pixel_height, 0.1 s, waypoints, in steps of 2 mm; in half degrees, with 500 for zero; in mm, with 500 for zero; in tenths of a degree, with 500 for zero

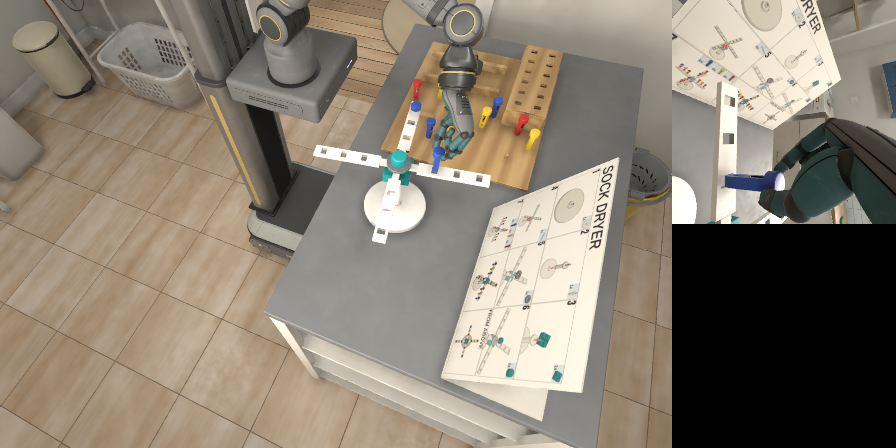R 159 633 515, -41 90 -16, 36 -1 -93, 10, tips 12 23 104, 13 53 105, 6 38 53. Base. Camera 1717, -6 87 49, 100 7 0

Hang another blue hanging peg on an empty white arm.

R437166517500500501490t501504499i501496498m500500500 B500499500
